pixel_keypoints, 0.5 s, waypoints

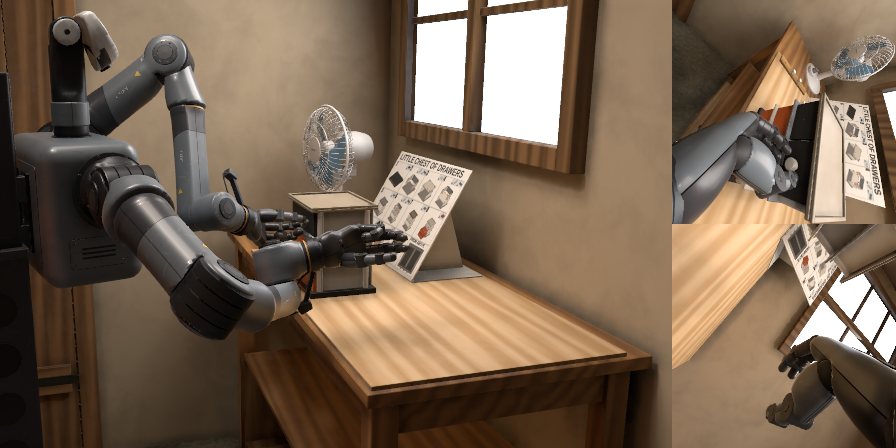R 107 48 1334, 91 -2 -42, 39 -33 86, 50, tips 17 14 124, 27 80 125, 6 80 125, -13 40 67. L -87 -1 1618, 95 -5 30, 25 -47 -85, 25, tips 17 -27 124, 25 -67 125, 6 -69 125, -13 -40 66. Base. Camera 1262, 1 -98 -21

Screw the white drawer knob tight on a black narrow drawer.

R498538500550549499563526502t500500500i500500500m500500500r500500500 L405502500458485510459510490t500500500i500500500m500502500r500500499 B500500500
